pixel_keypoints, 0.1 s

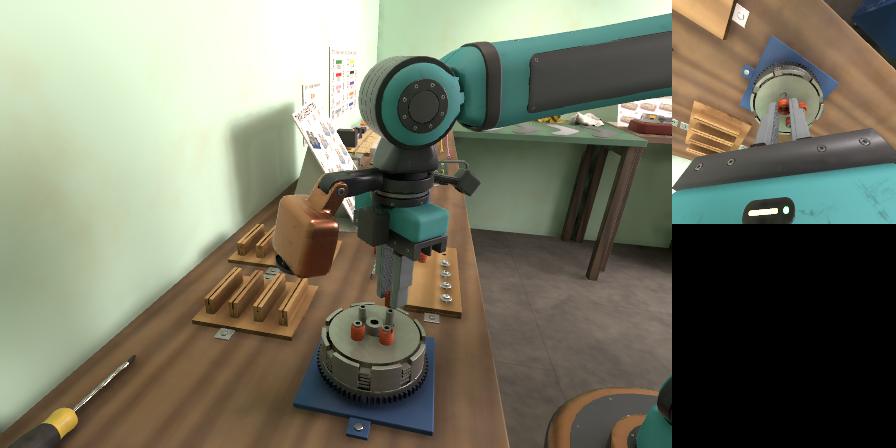R 68 83 483, -1 92 39, 52 34 -78, 16. Camera 371, 1 -92 -39

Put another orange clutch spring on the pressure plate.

R561464504549595491559607517
